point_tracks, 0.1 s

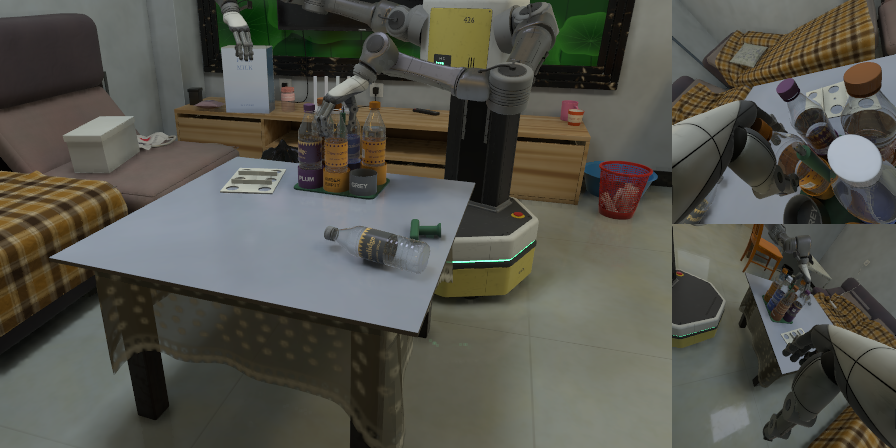R -333 -611 1924, 2 91 42, 43 37 -82, 99, tips 9 -7 133, 25 109 135, 6 109 135, -12 109 131. L 6 -257 1450, -2 91 42, 92 -15 37, 58, tips 14 -20 134, 24 -97 138, 7 -91 135, -11 -93 131. Base. Camera 1022, 0 -92 -40
0: (239.8, 18.3, 1.874)
1: (238.2, 52.0, 1.973)
2: (247.8, 55.7, 1.875)
3: (0.009, -0.007, 0.133)
4: (0.025, 0.109, 0.135)
5: (0.006, 0.109, 0.135)
6: (-0.012, 0.109, 0.131)
10: (338.3, 83.7, 1.399)
11: (350.2, 127.3, 1.464)
12: (324.1, 129.8, 1.435)
13: (0.014, -0.020, 0.134)
14: (0.024, -0.097, 0.138)
15: (0.007, -0.091, 0.135)
16: (-0.011, -0.093, 0.131)
base: (0.000, 0.000, 0.000)

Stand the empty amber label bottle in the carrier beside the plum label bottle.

5: (0.007, 0.109, 0.135)
10: (338.3, 88.4, 1.404)
11: (347.6, 131.9, 1.466)
12: (326.7, 133.9, 1.443)
13: (0.011, -0.032, 0.132)
15: (0.007, -0.079, 0.133)
